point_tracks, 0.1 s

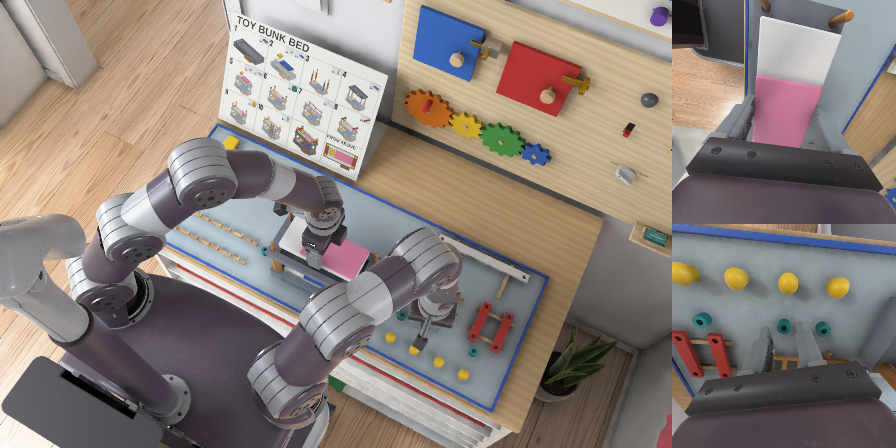R 205 225 1487, 0 43 90, -97 -20 10, 34. L -24 48 1401, 0 43 90, 47 -80 38, 77. Base. Camera 2188, -1 -43 -90
0: (432.8, 305.7, 1.379)
1: (437.7, 325.1, 1.485)
2: (414.0, 320.0, 1.490)
10: (322.3, 221.0, 1.293)
11: (334.3, 227.5, 1.419)
12: (312.5, 264.3, 1.382)
base: (0.000, 0.000, 0.000)

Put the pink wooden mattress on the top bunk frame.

0: (432.8, 305.9, 1.379)
1: (437.7, 325.4, 1.484)
2: (414.1, 320.2, 1.490)
10: (322.3, 223.8, 1.302)
11: (333.1, 232.1, 1.426)
12: (314.2, 264.2, 1.394)
